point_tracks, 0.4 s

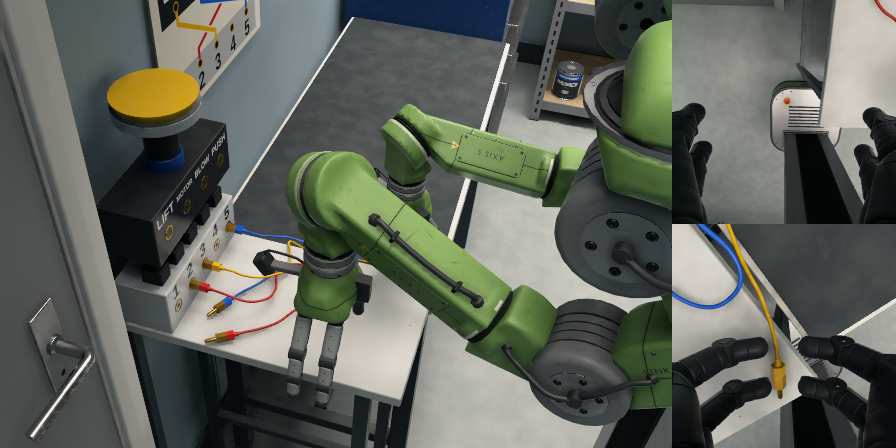R 105 56 1278, -3 74 68, 80 -39 46, 21, tips 18 -19 131, 18 18 130, -18 19 131, -18 -18 130. L -10 151 942, -3 74 67, 30 -64 71, 126, tips 18 74 147, 18 -74 147, -18 -74 147, -18 74 147. Base. Camera 932, 3 -74 -67
0: (403.0, 202.9, 1.197)
1: (387.5, 261.3, 1.269)
2: (405.9, 251.2, 1.287)
3: (0.018, -0.019, 0.131)
4: (0.018, 0.018, 0.130)
5: (-0.018, 0.019, 0.131)
6: (-0.018, -0.018, 0.130)
10: (328.6, 277.9, 0.861)
11: (343.9, 302.7, 0.993)
12: (307.4, 390.5, 0.890)
13: (0.018, 0.074, 0.147)
14: (0.018, -0.074, 0.147)
15: (-0.018, -0.074, 0.147)
16: (-0.018, 0.074, 0.147)
base: (0.000, 0.000, 0.000)

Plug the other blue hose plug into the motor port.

0: (402.0, 222.5, 1.209)
1: (386.3, 279.4, 1.280)
2: (404.3, 269.1, 1.300)
5: (-0.018, 0.018, 0.131)
